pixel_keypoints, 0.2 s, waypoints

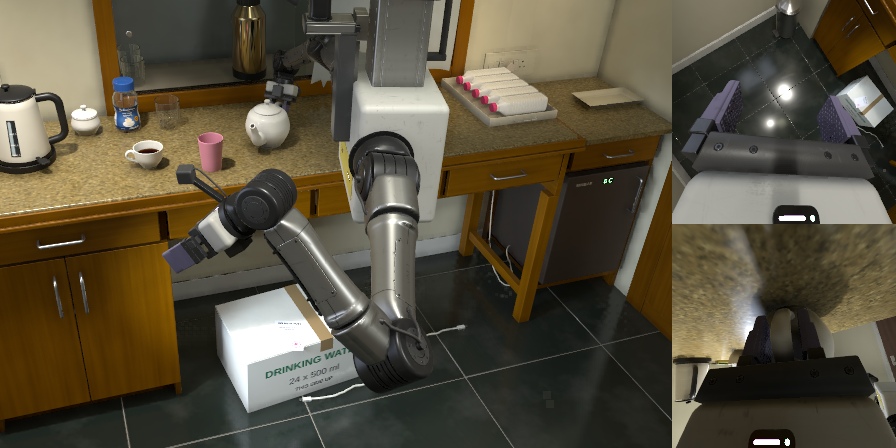R -192 -357 2475, -18 98 11, 95 20 -23, 33. L -230 32 1210, -74 40 55, 36 -46 81, 94. Base. Camera 1130, 5 -83 -55

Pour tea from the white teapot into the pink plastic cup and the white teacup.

R447281500428333502454340498 L406483500 B500500500
